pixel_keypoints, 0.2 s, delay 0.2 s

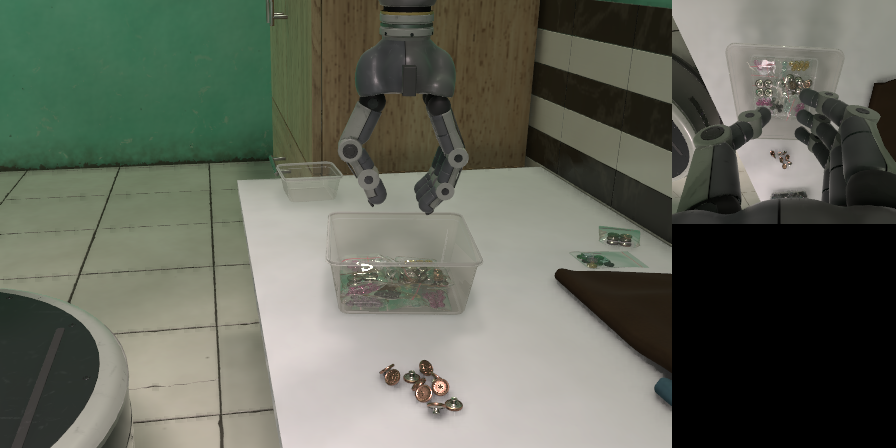R 79 -44 886, 0 94 34, 100 0 -1, 34, tips 0 -30 176, 30 28 178, 0 28 178, -30 28 178. Camera 691, 0 -94 -34

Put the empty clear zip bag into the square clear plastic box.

R569219477541375478591376478t500499500i500500500m500500500r500500500
